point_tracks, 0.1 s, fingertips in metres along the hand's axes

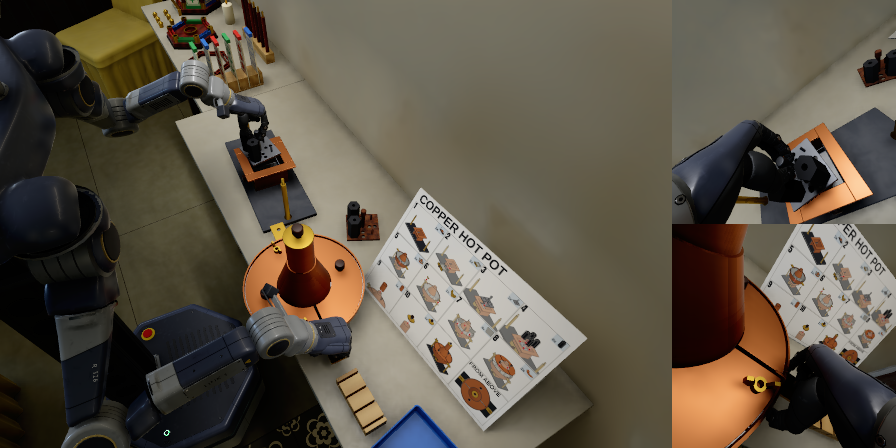R -11 266 952, 2 61 79, 91 -34 23, 37, tips 15 11 124, 15 83 126, 7 43 74, -10 40 66, -22 39 60. L -221 -246 1214, 3 62 78, -88 38 -27, 0, tips 15 -38 124, 23 -55 125, 5 -51 124, -10 -41 57, -21 -41 51. Base. Camera 1741, -1 -62 -79
0: (327.6, 320.6, 0.857)
1: (317.7, 349.8, 0.945)
2: (341.6, 339.3, 0.958)
3 thumb: (0.015, 0.011, 0.124)
4 index: (0.015, 0.083, 0.126)
5 middle: (0.007, 0.043, 0.074)
6 ring: (-0.010, 0.040, 0.066)
7 little: (-0.022, 0.039, 0.060)
10: (247.7, 98.4, 1.120)
11: (252.2, 136.0, 1.211)
12: (259.0, 133.7, 1.217)
13 thumb: (0.015, -0.038, 0.124)
14 index: (0.023, -0.055, 0.125)
15 middle: (0.005, -0.051, 0.124)
16 ring: (-0.010, -0.041, 0.057)
17 little: (-0.021, -0.041, 0.051)
base: (0.000, 0.000, 0.000)

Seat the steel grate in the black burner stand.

0: (327.7, 320.8, 0.857)
1: (317.9, 349.9, 0.945)
2: (341.6, 339.5, 0.958)
7 little: (-0.021, 0.039, 0.060)
10: (247.3, 98.1, 1.119)
11: (252.3, 135.8, 1.209)
12: (259.1, 133.5, 1.215)
13 thumb: (0.015, -0.046, 0.122)
14 index: (0.022, -0.050, 0.123)
15 middle: (0.006, -0.049, 0.123)
16 ring: (-0.010, -0.042, 0.056)
